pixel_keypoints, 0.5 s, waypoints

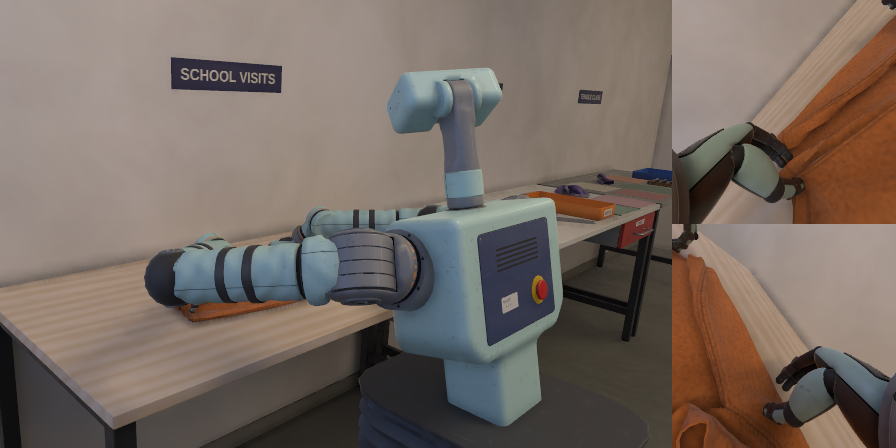R -171 127 1570, -26 91 31, -89 -35 30, 27, tips 13 19 105, 18 59 105, 4 59 105. L -345 187 1332, -18 92 35, 68 37 -63, 25, tips 13 -20 104, 18 -58 106, 4 -58 105. Base. Camera 1336, 5 -97 -24

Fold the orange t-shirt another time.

R440491504443557500425548503t500499499i500500500m500500500 L352529508353605505345595502t500499500i500500500 B500500500
